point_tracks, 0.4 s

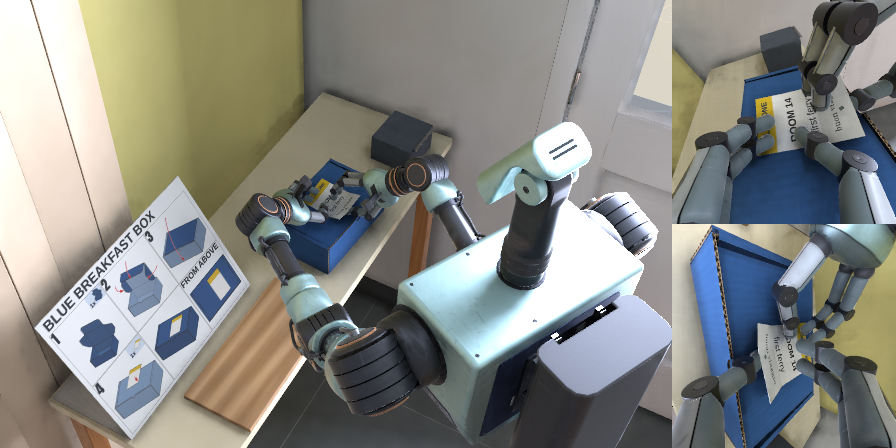R 17 -51 1848, -70 22 68, -54 -78 -31, 30, tips 0 -27 145, 12 20 146, -12 20 146. L -43 -51 1866, 47 -16 87, 70 67 -26, 19, tips 0 19 145, 12 -18 147, -12 -17 146. Base. Camera 2248, 1 -67 -74
0: (383.2, 185.8, 1.767)
1: (348.8, 208.7, 1.855)
2: (336.4, 190.6, 1.840)
3: (0.000, -0.027, 0.145)
4: (0.012, 0.020, 0.146)
5: (-0.012, 0.020, 0.146)
10: (287.3, 207.4, 1.762)
11: (321.8, 205.6, 1.861)
12: (309.5, 193.9, 1.871)
13: (0.000, 0.019, 0.145)
14: (0.012, -0.018, 0.147)
15: (-0.012, -0.017, 0.146)
base: (0.000, 0.000, 0.000)

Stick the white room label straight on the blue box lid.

0: (384.4, 185.6, 1.766)
1: (349.4, 207.6, 1.854)
2: (338.4, 191.8, 1.841)
3: (0.000, -0.020, 0.144)
10: (287.0, 209.6, 1.766)
11: (321.3, 208.5, 1.865)
12: (308.5, 196.3, 1.876)
13: (0.000, 0.020, 0.146)
15: (-0.012, -0.018, 0.147)
